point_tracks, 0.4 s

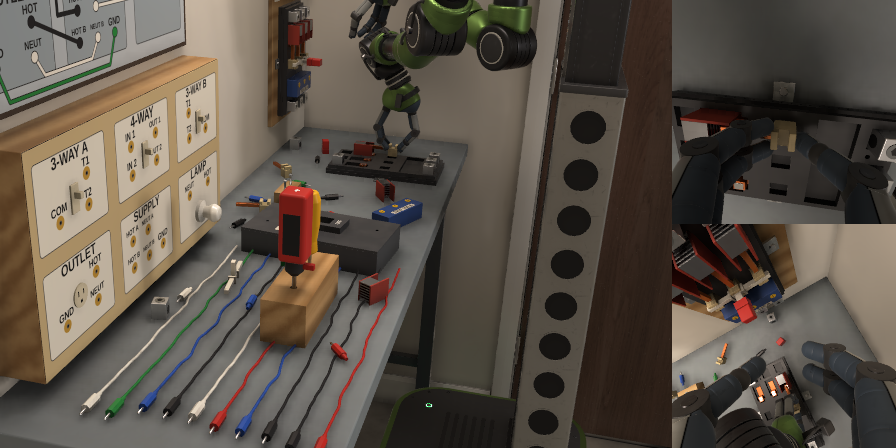R 58 -465 2058, -47 77 44, 57 -12 81, 33, tips 0 -25 145, 12 25 147, -12 24 147. L 141 -193 2049, -13 91 39, 96 21 -19, 17, tips 0 17 146, 12 -18 146, -12 -17 146. Base. Camera 1492, 4 -93 -38
0: (383.0, -11.9, 2.006)
1: (352.8, 31.2, 2.037)
2: (364.5, 32.6, 2.080)
3: (0.000, -0.025, 0.145)
4: (0.012, 0.025, 0.147)
5: (-0.012, 0.024, 0.147)
10: (400.8, 95.3, 2.002)
11: (400.5, 145.0, 2.045)
12: (385.6, 142.0, 2.052)
13: (0.000, 0.017, 0.146)
14: (0.012, -0.018, 0.146)
15: (-0.012, -0.017, 0.146)
base: (0.000, 0.000, 0.000)

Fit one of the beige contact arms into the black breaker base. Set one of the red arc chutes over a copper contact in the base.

0: (382.8, -12.2, 2.003)
1: (352.5, 30.9, 2.035)
2: (364.3, 32.3, 2.077)
5: (-0.012, 0.024, 0.146)
10: (400.4, 95.8, 2.001)
11: (397.2, 144.8, 2.045)
12: (388.2, 143.0, 2.050)
13: (0.000, 0.009, 0.143)
14: (0.012, -0.012, 0.144)
15: (-0.012, -0.010, 0.144)
